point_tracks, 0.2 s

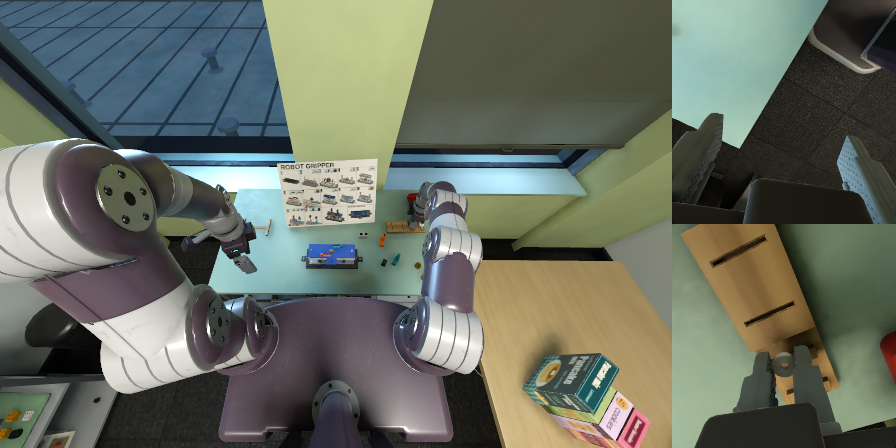R 351 -4 1028, 0 53 85, 20 -83 52, 18. L -244 80 620, 0 54 84, 33 80 -51, 94. Base. Head 0 58. Camera 916, 0 -53 -85
0: (420.0, 206.7, 0.926)
1: (411.5, 225.6, 1.018)
2: (411.7, 218.8, 1.037)
10: (229.8, 229.5, 0.519)
11: (249.8, 270.3, 0.591)
12: (244.3, 234.8, 0.649)
base: (0.000, 0.000, 0.000)
head: (0.001, 1.007)

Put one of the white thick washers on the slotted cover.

0: (411.4, 206.5, 0.899)
1: (403.7, 224.3, 0.996)
2: (403.6, 220.5, 1.006)
10: (229.6, 229.6, 0.519)
11: (249.7, 270.3, 0.591)
12: (244.2, 234.8, 0.649)
